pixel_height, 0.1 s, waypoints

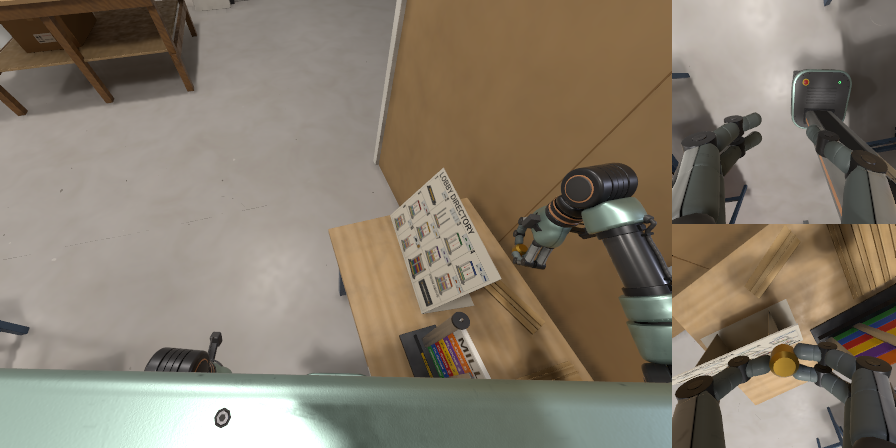R 434 574 298, 0 100 0, -22 0 -98, 19, tips 0 -20 129, 12 17 131, -12 15 131. L -255 700 34, -4 100 0, 100 4 -6, 49, tips 0 34 146, 12 -32 146, -12 -32 146. Base. Camera 942, -1 83 55, 100 1 0

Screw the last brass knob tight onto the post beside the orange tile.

R515250372500500499486t500506498i500493497m500495498 L222382241500499499501t500499500i500500500m500500500 B488537486
